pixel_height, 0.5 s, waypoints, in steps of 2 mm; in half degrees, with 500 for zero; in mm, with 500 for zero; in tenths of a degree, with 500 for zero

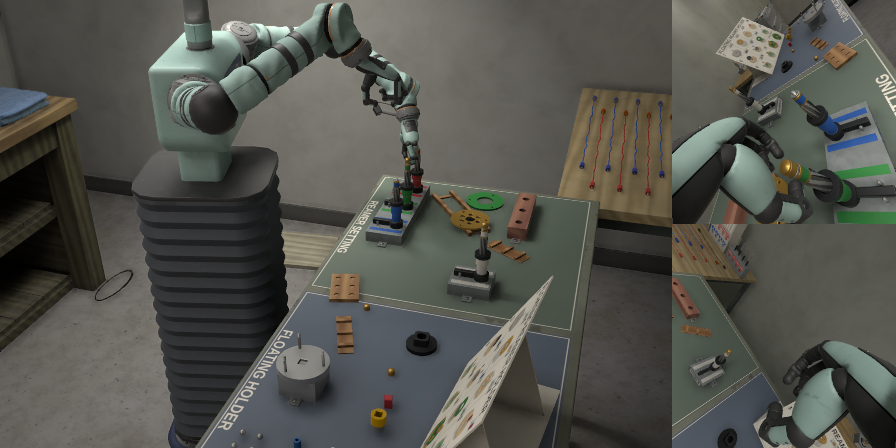R 80 560 1481, 0 100 0, 100 0 -9, 14, tips 14 21 91, 14 58 92, 5 36 62. L 170 886 1919, 0 100 -1, -21 0 98, 18, tips 15 -18 91, 14 -61 92, 6 -37 60. Base. Camera 1952, -2 49 87, 100 3 0

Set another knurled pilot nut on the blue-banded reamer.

R383107696500500500501t500499500i500500500m500500500 L408150550500500500499t498500499i500500500m500500501 B500500500
